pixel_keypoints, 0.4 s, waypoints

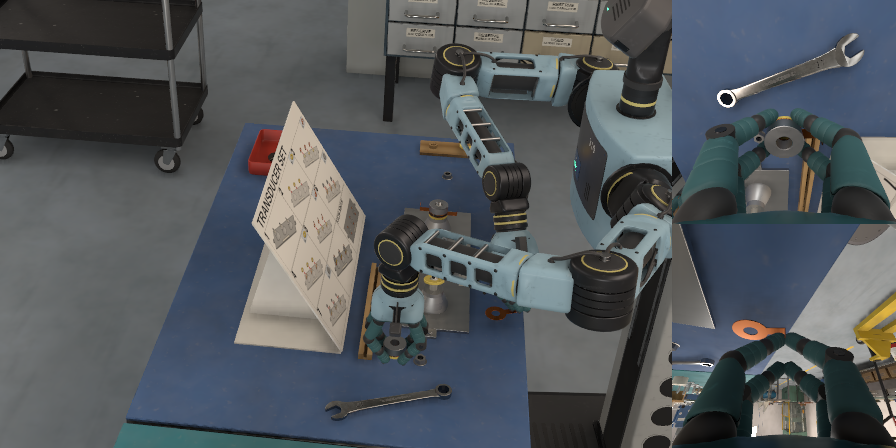R 328 144 1736, 10 99 2, 98 -11 18, 0, tips 19 -5 130, 19 8 130, -19 6 130, -19 -6 130. L 97 208 1599, -2 82 58, -99 -8 9, 12, tips 19 14 129, 19 -14 130, -19 -16 130, -19 16 130. Base. Camera 1164, 2 -82 -58

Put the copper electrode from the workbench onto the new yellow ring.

R658457480655559481666559479t500507497i500489495m500489495r500511495 L561601500552684499564686500t499496498i500509497m500510496r500490496 B500500500
